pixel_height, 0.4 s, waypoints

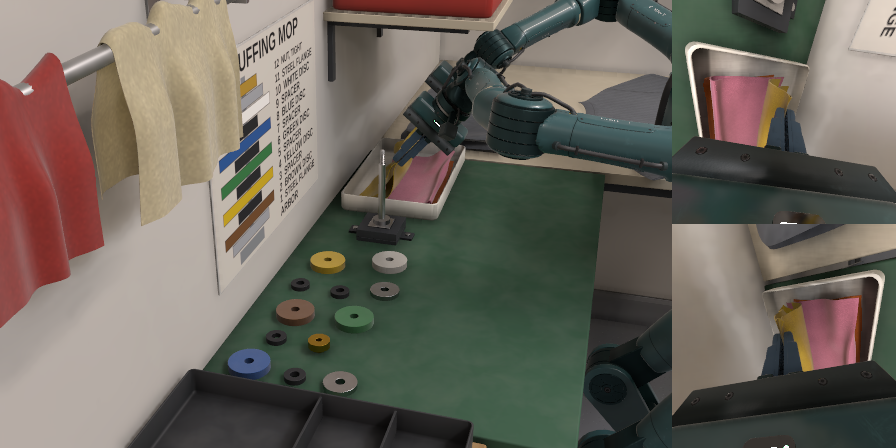R 171 600 1679, -62 76 19, 73 65 -22, 3. L 116 605 1496, -61 77 19, -73 -64 24, 2. Base. Camera 700, -1 44 90, 100 1 0

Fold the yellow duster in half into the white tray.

R433130081497500492497 L414167077497500491498 B500500500
